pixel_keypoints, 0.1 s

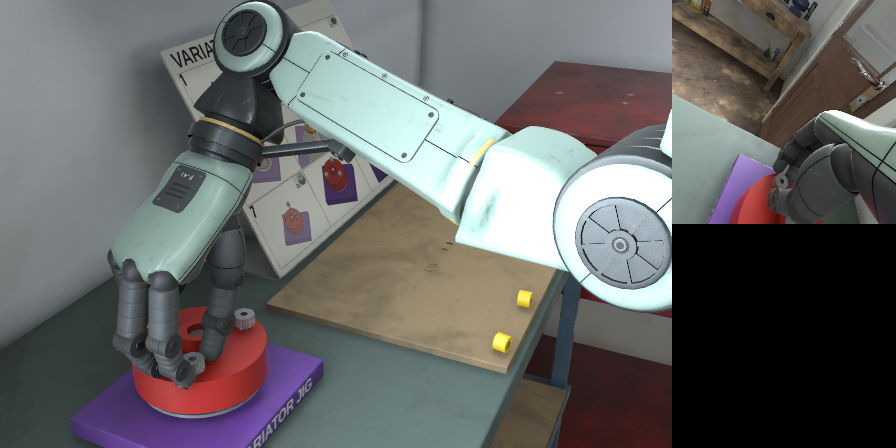R -120 108 669, 0 90 43, -61 34 -71, 19, tips 20 39 148, 30 79 150, 8 76 148, -13 50 69. Camera 1278, 0 -90 -43

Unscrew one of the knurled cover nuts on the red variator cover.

R348502498378682490341701507t501499500i500498500m500499500r500501499
